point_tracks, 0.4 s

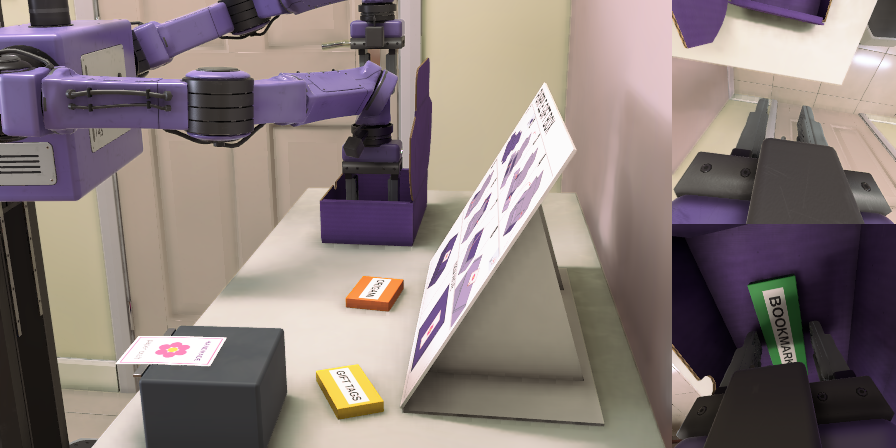R 63 -19 1395, 3 96 29, 98 3 -20, 58. L 80 -257 1542, 3 95 30, -98 -3 20, 37. Base. Camera 1198, -3 -95 -30
0: (371.3, 142.3, 1.360)
1: (349.7, 211.0, 1.403)
2: (395.2, 212.4, 1.388)
10: (376.6, 20.8, 1.506)
11: (362.6, 86.4, 1.547)
12: (392.4, 86.4, 1.536)
base: (0.000, 0.000, 0.000)

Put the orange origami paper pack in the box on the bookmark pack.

0: (369.0, 112.3, 1.306)
1: (346.7, 184.7, 1.350)
2: (393.9, 186.0, 1.333)
10: (376.6, 20.8, 1.506)
11: (362.6, 86.5, 1.547)
12: (392.4, 86.4, 1.536)
